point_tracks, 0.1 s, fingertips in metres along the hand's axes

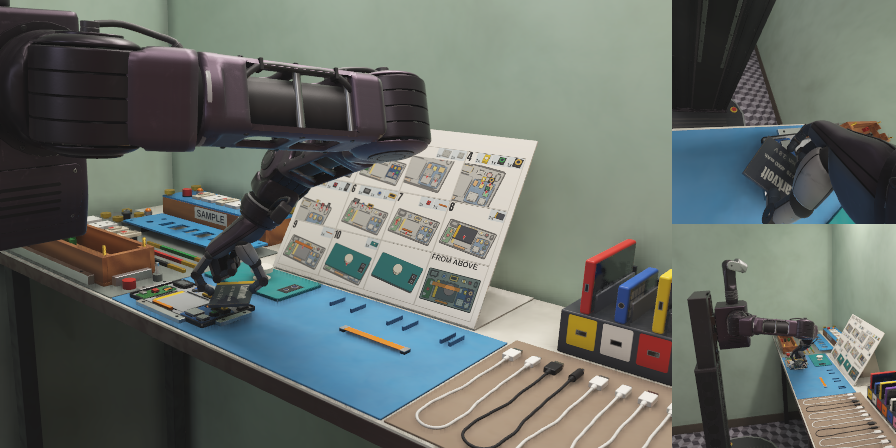R -151 102 1018, 8 97 24, -100 7 3, 33, tips 13 8 93, 13 71 93, 5 38 52, -9 36 47, -19 35 43. Base. Camera 387, 3 -97 -24
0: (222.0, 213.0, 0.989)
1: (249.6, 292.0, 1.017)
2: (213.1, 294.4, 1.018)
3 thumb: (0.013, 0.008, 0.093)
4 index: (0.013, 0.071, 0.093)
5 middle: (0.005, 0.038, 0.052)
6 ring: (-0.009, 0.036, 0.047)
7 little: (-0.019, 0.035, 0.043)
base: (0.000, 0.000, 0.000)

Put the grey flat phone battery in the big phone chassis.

0: (212.1, 211.1, 1.000)
1: (233.8, 288.7, 1.033)
2: (207.4, 291.5, 1.028)
3 thumb: (0.013, 0.023, 0.090)
4 index: (0.015, 0.056, 0.089)
6 ring: (-0.009, 0.036, 0.048)
7 little: (-0.018, 0.035, 0.044)
